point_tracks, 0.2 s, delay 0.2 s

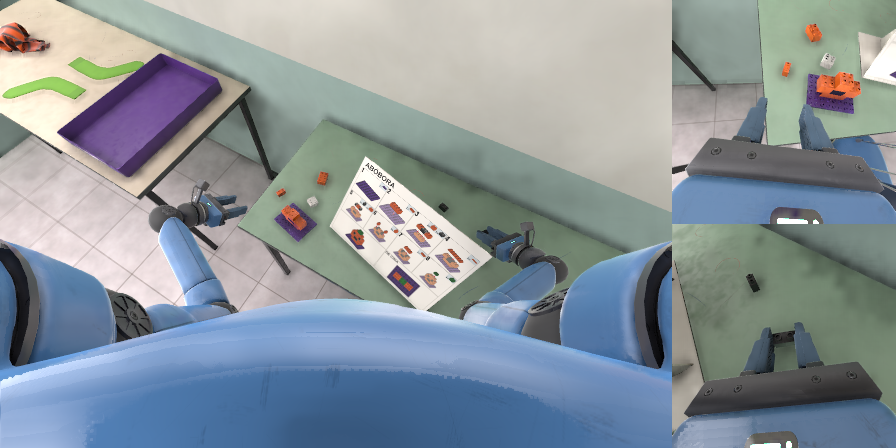R 503 31 908, -29 -41 87, 93 -33 15, 30. L -319 -62 875, 52 -23 82, 72 63 -29, 46. Base. Camera 891, 0 -41 -91
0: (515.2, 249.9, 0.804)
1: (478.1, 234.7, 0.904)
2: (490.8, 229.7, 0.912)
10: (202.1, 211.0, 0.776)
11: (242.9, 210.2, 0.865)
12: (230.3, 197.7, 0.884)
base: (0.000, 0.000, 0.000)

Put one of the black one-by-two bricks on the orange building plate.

0: (520.0, 232.9, 0.732)
1: (483.6, 217.4, 0.836)
2: (489.1, 215.1, 0.839)
10: (202.0, 211.0, 0.776)
11: (242.8, 210.2, 0.865)
12: (230.2, 197.8, 0.884)
